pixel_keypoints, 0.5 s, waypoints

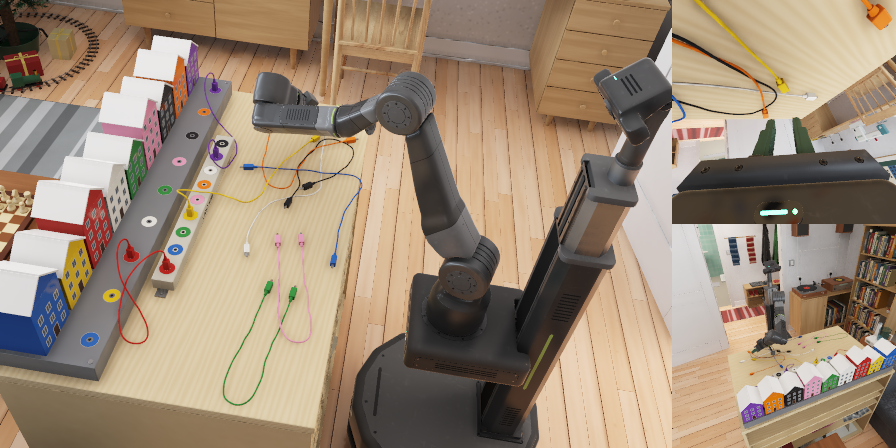R -45 -271 1726, 47 19 86, -47 -77 43, 24. Base. Camera 1962, 7 -71 -70

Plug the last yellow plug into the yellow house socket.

R447337512479360509468348511 B500500500
